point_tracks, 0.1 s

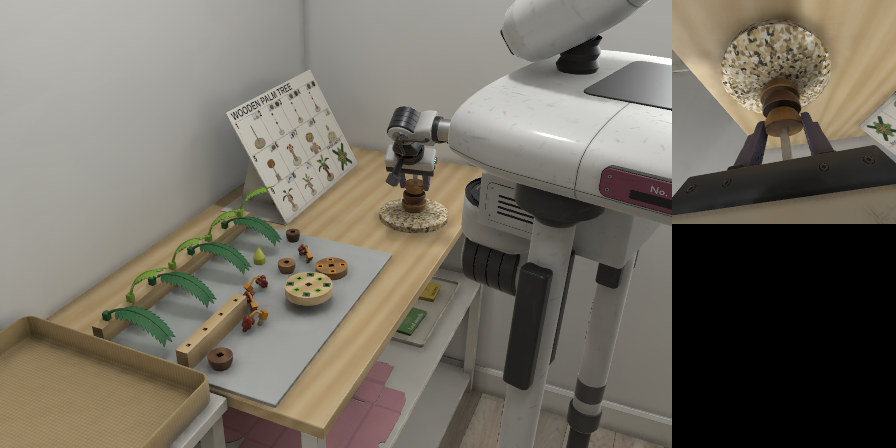R 190 -97 1660, 19 51 84, -95 -13 29, 47. Base. Camera 774, -1 -89 -46
0: (408.9, 153.3, 1.559)
1: (427.5, 184.4, 1.650)
2: (400.2, 181.2, 1.670)
base: (0.000, 0.000, 0.000)

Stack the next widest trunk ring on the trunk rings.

0: (407.9, 155.3, 1.562)
1: (429.5, 186.6, 1.651)
2: (396.2, 182.7, 1.675)
